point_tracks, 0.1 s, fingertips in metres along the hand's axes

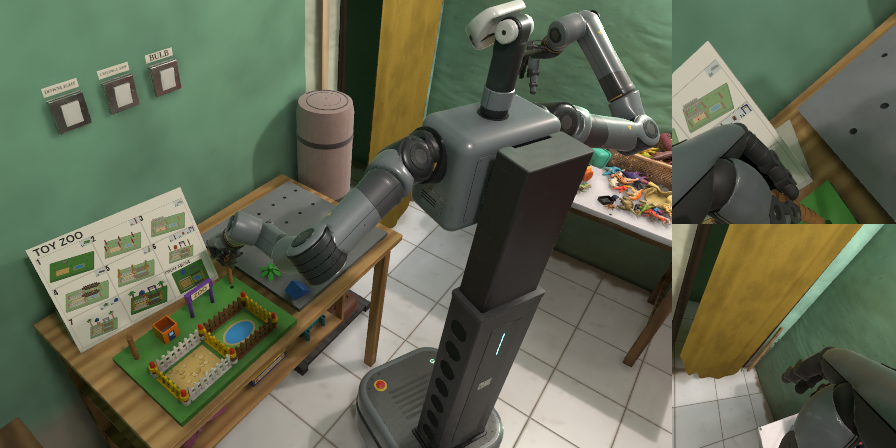R 598 -447 1545, -2 77 64, -9 -64 76, 96, tips 17 -13 122, 29 106 123, 6 107 125, -18 107 121. L -307 106 1399, -5 77 63, 76 44 -48, 4, tips 17 -35 124, 24 -53 124, 6 -58 125, -14 -42 56. Base. Camera 1107, 3 -77 -64
0: (535.7, 42.9, 1.468)
1: (532.1, 89.0, 1.500)
2: (518.0, 73.6, 1.589)
3 thumb: (0.017, -0.013, 0.122)
4 index: (0.029, 0.106, 0.123)
5 middle: (0.006, 0.107, 0.125)
6 ring: (-0.018, 0.107, 0.121)
10: (223.4, 228.0, 1.323)
11: (230.2, 262.2, 1.393)
12: (224.8, 258.3, 1.404)
13 thumb: (0.017, -0.035, 0.124)
14 index: (0.024, -0.053, 0.124)
15 middle: (0.006, -0.058, 0.125)
16 ring: (-0.014, -0.042, 0.056)
base: (0.000, 0.000, 0.000)

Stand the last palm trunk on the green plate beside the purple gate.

0: (535.7, 42.9, 1.468)
1: (532.1, 89.0, 1.500)
2: (518.0, 73.7, 1.589)
10: (224.9, 230.2, 1.330)
11: (230.2, 264.1, 1.400)
12: (225.7, 260.7, 1.410)
13 thumb: (0.017, -0.047, 0.120)
14 index: (0.024, -0.050, 0.123)
15 middle: (0.006, -0.048, 0.120)
16 ring: (-0.013, -0.042, 0.057)
